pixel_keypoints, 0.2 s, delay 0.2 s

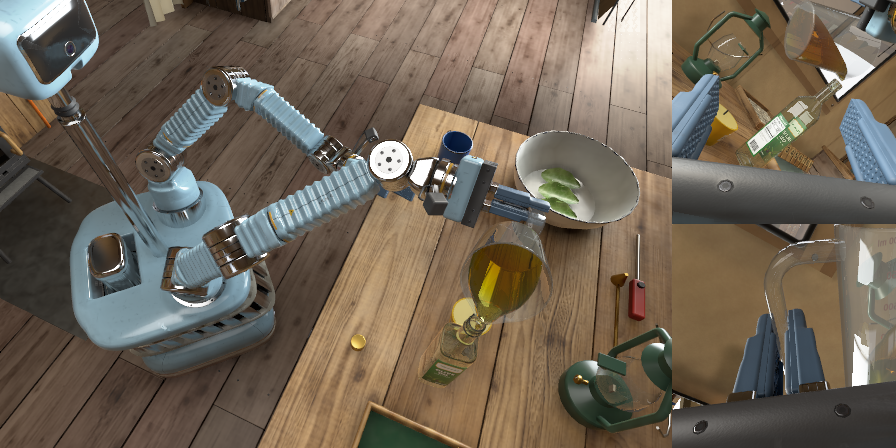R 288 -17 587, 89 34 -31, -23 91 34, 10. L 129 -68 867, 68 45 -58, -65 -2 -76, 94. Camera 869, 3 -55 -84

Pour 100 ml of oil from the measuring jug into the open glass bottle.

R617441496702470498697489493 L520419500
